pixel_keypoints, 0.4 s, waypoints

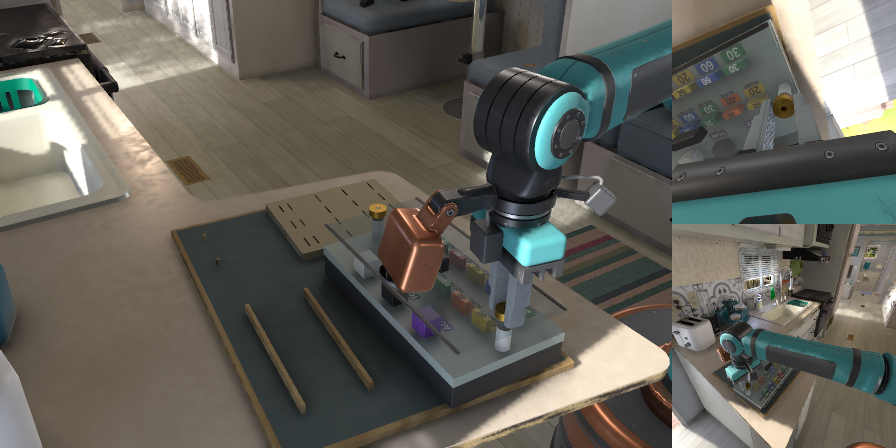R 189 92 797, 3 86 52, 32 48 -82, 23. Camera 608, -3 -86 -51

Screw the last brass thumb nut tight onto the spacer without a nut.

R679492504664622492672638516
